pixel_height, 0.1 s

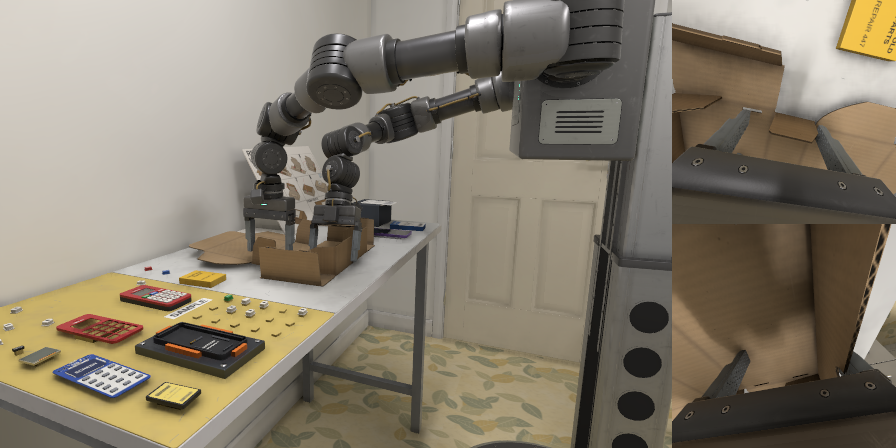R -8 289 1049, -10 94 -33, 92 -4 -38, 99. L -154 258 996, -2 100 1, -93 -2 38, 90. Base. Camera 308, 0 20 98, 100 0 0

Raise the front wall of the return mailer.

R332257011499500497501 L274243061499500499499 B500500500
